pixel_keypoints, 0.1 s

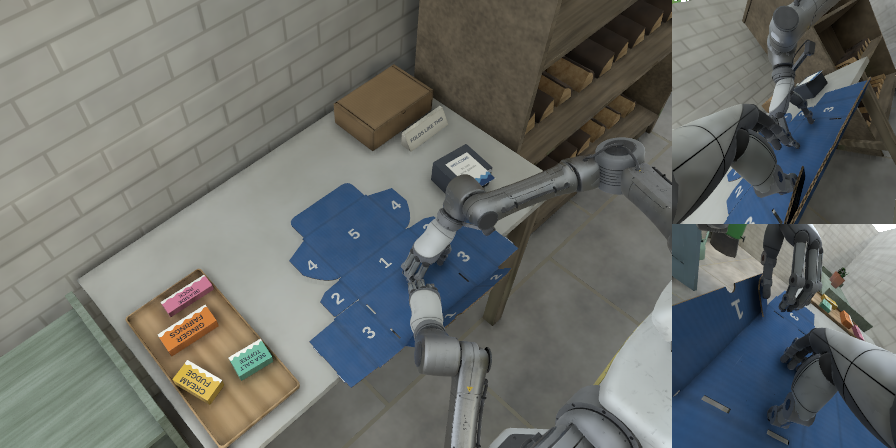R 233 119 1581, 3 59 81, -78 52 -35, 69, tips 12 9 134, 25 96 135, 7 92 135, -11 94 131. L 206 197 1459, 2 23 97, 8 97 -23, 47, tips 14 -20 134, 25 -83 135, 6 -83 135, -11 -83 131. Base. Camera 2173, -4 -59 -81

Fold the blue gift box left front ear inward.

R596534508604560507580587509t500501501i500497500m500501500r500500500 L594617501589649500585602502t500501499m500500500r500500500 B500500500
